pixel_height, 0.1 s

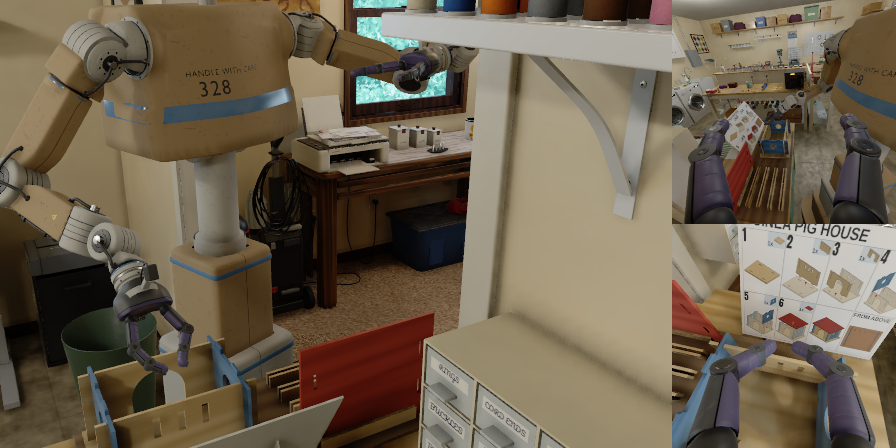R -258 560 881, 51 59 -63, -77 -2 -64, 17, tips 0 -17 146, 0 17 147. L 87 176 1337, -79 13 -59, -59 5 80, 126, tips 0 75 146, 0 -74 147. Base. Camera 777, 0 35 94, 100 0 0

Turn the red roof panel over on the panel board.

R177353231500494500501i500500500 L378074601500500500500 B500500500
